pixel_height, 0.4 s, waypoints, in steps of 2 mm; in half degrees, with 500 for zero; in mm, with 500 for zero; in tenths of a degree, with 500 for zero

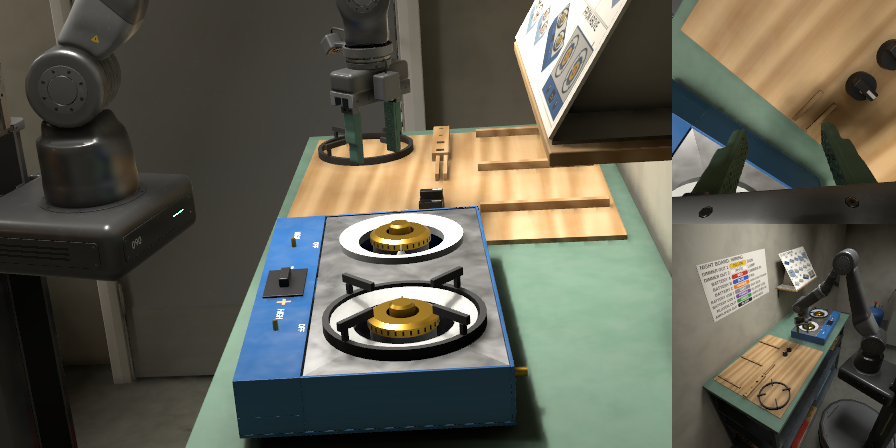R 19 449 1549, 0 100 -1, 76 1 65, 61. Base. Camera 1416, -3 34 94, 100 8 0

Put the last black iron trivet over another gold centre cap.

R369122482500501501500 B500500500
